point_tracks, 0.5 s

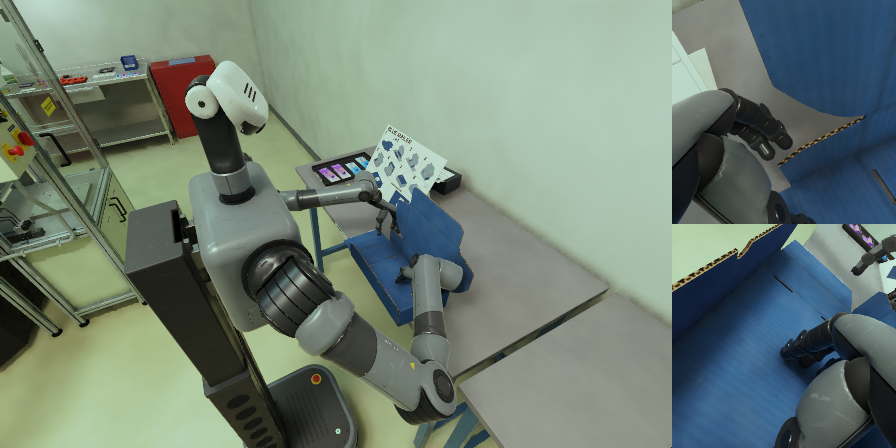R 247 226 1021, 4 75 65, -40 -59 70, 96, tips 17 -13 121, 29 104 124, 6 109 123, -18 107 121. L 204 25 1193, -1 95 31, -92 12 -38, 63, tips 17 -8 124, 27 -86 125, 6 -88 124, -16 -88 121. Base. Camera 1737, -5 -76 -64
0: (413.4, 266.8, 0.943)
1: (419.3, 303.9, 0.981)
2: (399.4, 278.2, 1.062)
3: (0.017, -0.013, 0.121)
4: (0.029, 0.104, 0.124)
5: (0.006, 0.109, 0.123)
6: (-0.018, 0.107, 0.121)
10: (389.0, 199.5, 1.155)
11: (378.0, 230.9, 1.177)
12: (396.0, 228.1, 1.208)
13: (0.017, -0.008, 0.124)
14: (0.027, -0.086, 0.125)
15: (0.006, -0.088, 0.124)
16: (-0.016, -0.088, 0.121)
base: (0.000, 0.000, 0.000)

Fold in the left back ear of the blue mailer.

0: (413.7, 268.8, 0.949)
1: (419.7, 306.1, 0.984)
2: (400.2, 280.5, 1.067)
4: (0.029, 0.106, 0.124)
5: (0.006, 0.106, 0.125)
10: (390.0, 200.6, 1.159)
11: (379.6, 232.3, 1.173)
12: (397.8, 229.6, 1.207)
13: (0.017, -0.006, 0.124)
